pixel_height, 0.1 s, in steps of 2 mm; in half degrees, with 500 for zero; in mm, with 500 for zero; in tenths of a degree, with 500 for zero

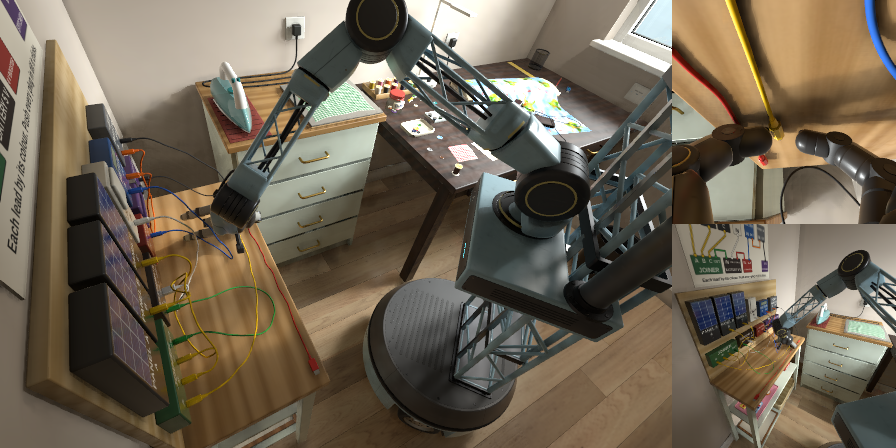R -237 767 654, -25 82 51, -94 -8 -33, 20, tips 0 -23 158, 30 125 157, 0 21 160, -30 125 157. Base. Camera 1519, 8 75 66, 99 -10 0

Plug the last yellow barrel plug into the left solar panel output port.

R232222374500500500499t500500500i500500500m500501500r500501500 B500500500
